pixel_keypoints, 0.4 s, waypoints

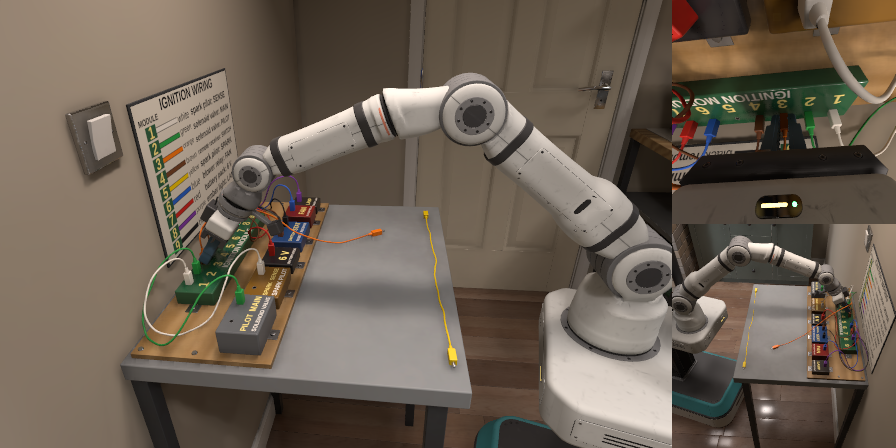R -259 62 862, -52 72 46, -14 46 -88, 11. Base. Camera 1350, -4 -89 -46

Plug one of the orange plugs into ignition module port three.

R396479499376536505368551493 B500500500
